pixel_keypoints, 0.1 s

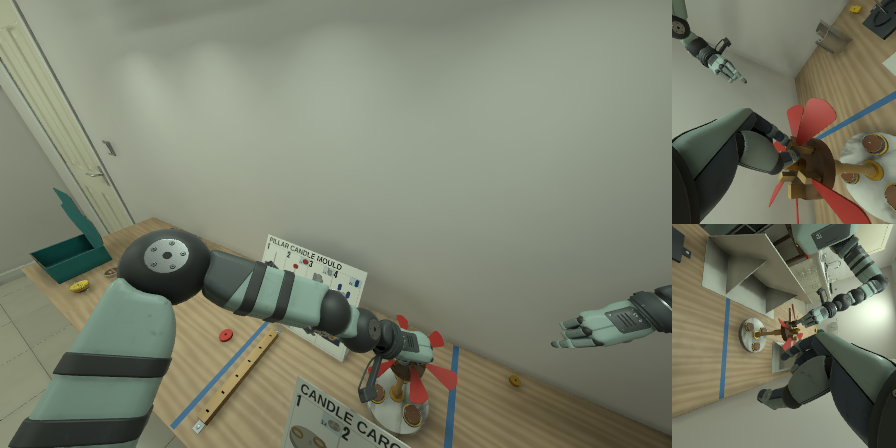R 465 231 443, -8 61 79, -98 10 -17, 33, tips 13 7 104, 13 71 105, 5 36 62, -9 34 55. L 167 296 484, 18 68 72, -98 11 14, 0, tips 13 -30 104, 14 -45 106, 6 -37 53, -9 -37 47. Base. Camera 748, 0 -86 -51

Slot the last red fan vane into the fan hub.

R801649500744669501720676499t500499500i500500500m500500500r501500499 L580681506569705506581703504t502490497i502511496m500500500r500500500 B500500500
